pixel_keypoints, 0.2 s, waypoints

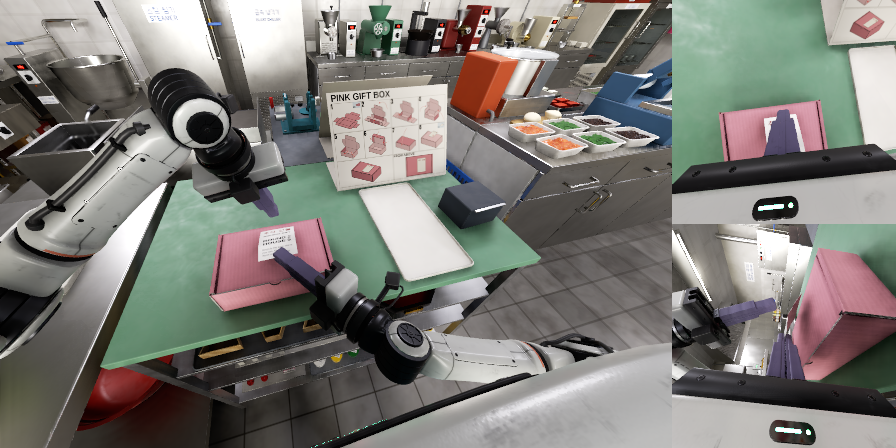R -105 64 437, -76 -43 49, 2 74 67, 0. L -137 -31 481, 7 35 93, 96 -29 4, 0. Base. Head -15 46. Camera 477, 0 -70 -72

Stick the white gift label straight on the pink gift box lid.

R491600500445543504447551495 L412433500 B500500500
